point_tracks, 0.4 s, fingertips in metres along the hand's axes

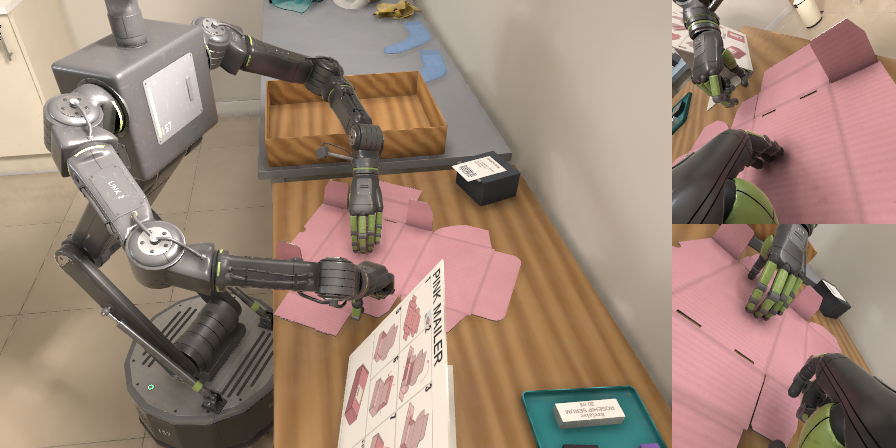R 66 159 1135, 15 71 68, 48 -66 58, 29, tips 16 16 107, 16 77 108, 6 43 74, -10 40 66, -21 39 59. L 55 20 1325, 4 80 60, 6 -60 80, 96, tips 16 13 122, 21 -106 124, 4 -108 125, -13 -107 122, -29 -105 102. Base. Camera 1639, -3 -78 -62
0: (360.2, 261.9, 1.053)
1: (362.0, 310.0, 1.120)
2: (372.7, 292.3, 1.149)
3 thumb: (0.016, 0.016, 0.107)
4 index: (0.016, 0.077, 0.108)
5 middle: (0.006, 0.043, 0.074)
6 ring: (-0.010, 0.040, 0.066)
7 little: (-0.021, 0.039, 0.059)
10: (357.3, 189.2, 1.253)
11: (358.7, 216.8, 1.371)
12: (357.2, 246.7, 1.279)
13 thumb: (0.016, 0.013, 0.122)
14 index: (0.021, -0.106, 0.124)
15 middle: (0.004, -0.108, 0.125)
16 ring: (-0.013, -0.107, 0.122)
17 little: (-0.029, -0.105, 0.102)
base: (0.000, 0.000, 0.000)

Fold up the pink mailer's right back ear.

0: (364.8, 267.3, 1.078)
1: (366.3, 313.8, 1.146)
2: (377.9, 296.9, 1.173)
5 middle: (0.006, 0.043, 0.075)
7 little: (-0.021, 0.039, 0.060)
10: (356.4, 194.4, 1.263)
11: (357.0, 220.7, 1.381)
12: (355.6, 249.9, 1.295)
13 thumb: (0.019, 0.009, 0.123)
15 middle: (0.005, -0.094, 0.127)
17 little: (-0.028, -0.104, 0.102)
